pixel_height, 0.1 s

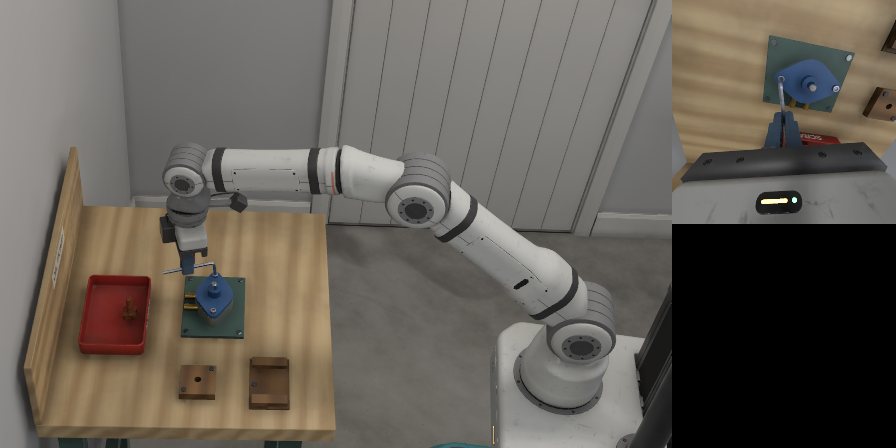R -141 1347 1239, -2 100 -1, 30 -1 -95, 4. Camera 1427, 6 70 71, 100 -9 0

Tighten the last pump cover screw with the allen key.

R186262077501513501496
